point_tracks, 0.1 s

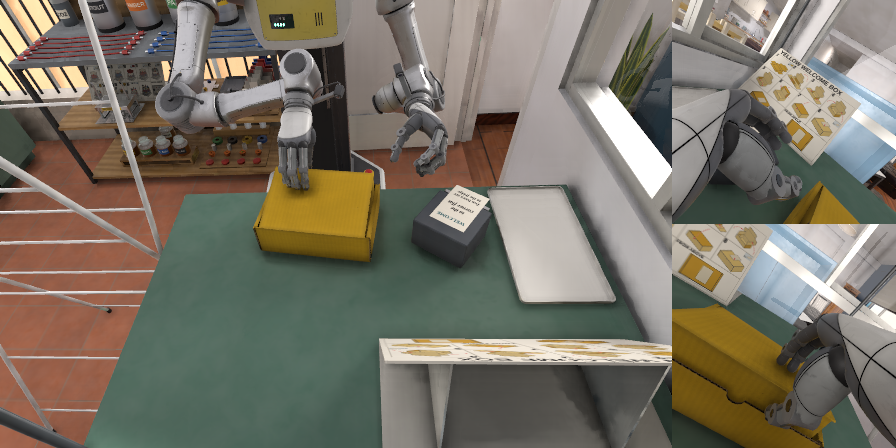R -67 -102 882, 7 88 47, -17 48 -86, 51, tips 13 16 134, 25 84 135, 7 84 135, -12 80 131. L 147 -132 826, -55 80 -23, -75 -36 55, 43, tips 14 -21 134, 25 -80 135, 6 -81 135, -11 -81 131. Base. Camera 690, -7 -66 -75
0: (298.3, 122.1, 0.825)
1: (308.1, 170.7, 0.913)
2: (300.4, 182.9, 0.852)
3: (0.013, 0.016, 0.134)
4: (0.025, 0.084, 0.135)
5: (0.007, 0.084, 0.135)
6: (-0.012, 0.080, 0.131)
10: (435.8, 115.6, 0.854)
11: (394.0, 154.6, 0.844)
12: (420.0, 162.9, 0.809)
13: (0.014, -0.021, 0.134)
14: (0.025, -0.080, 0.135)
15: (0.006, -0.081, 0.135)
16: (-0.011, -0.081, 0.131)
base: (0.000, 0.000, 0.000)

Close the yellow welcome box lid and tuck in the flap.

0: (297.7, 122.8, 0.825)
1: (307.6, 171.3, 0.912)
2: (300.4, 183.3, 0.853)
3: (0.012, 0.019, 0.134)
5: (0.007, 0.082, 0.135)
10: (435.8, 115.5, 0.854)
11: (394.3, 154.5, 0.843)
12: (419.7, 162.7, 0.809)
13: (0.014, -0.022, 0.134)
14: (0.025, -0.079, 0.135)
15: (0.006, -0.079, 0.135)
16: (-0.011, -0.079, 0.131)
